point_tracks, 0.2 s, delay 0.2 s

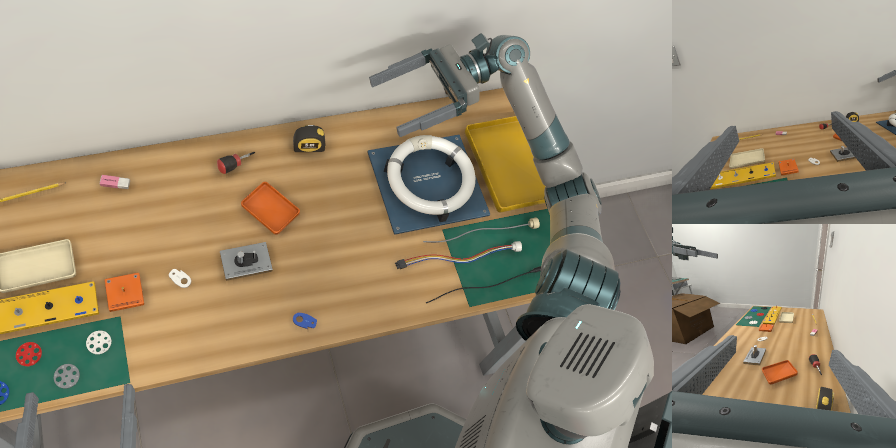R 106 -237 1500, -92 40 -3, -36 -79 50, 128. L -370 254 1097, -9 -82 56, 100 -8 5, 128. Camera 2284, 10 -45 -89
0: (443.6, 79.8, 1.504)
1: (403.4, 130.5, 1.462)
2: (374.0, 77.7, 1.537)
10: (71.1, 482.0, 1.030)
11: (131.0, 393.4, 1.101)
12: (27.5, 402.6, 1.093)

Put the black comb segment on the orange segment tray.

0: (448.4, 65.6, 1.464)
1: (407.2, 117.2, 1.423)
2: (376.9, 63.7, 1.497)
10: (64.1, 477.0, 0.990)
11: (126.6, 385.4, 1.061)
12: (19.2, 394.9, 1.053)
